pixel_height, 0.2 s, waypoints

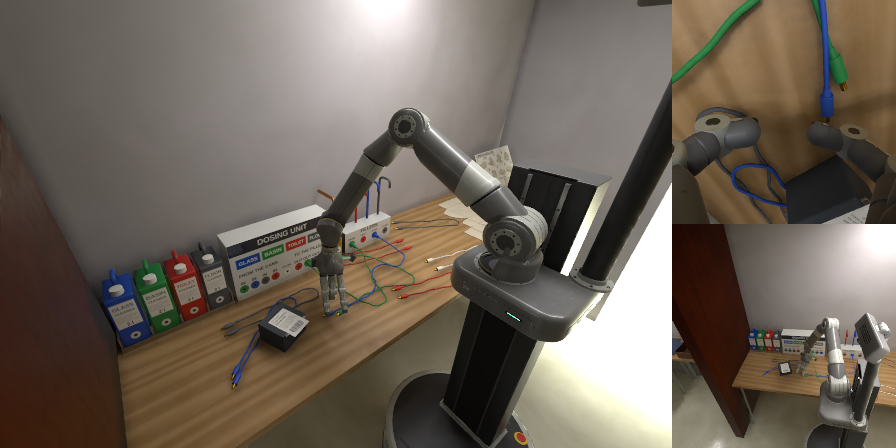R -42 775 877, -7 99 -8, 27 -6 -96, 38, tips 0 -32 158, 30 124 157, 0 30 160, -30 122 160. Base. Camera 841, -1 48 88, 100 1 0

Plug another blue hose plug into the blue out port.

R327297072500484499500t500500500i500500500m500500500r500504496 B500500500
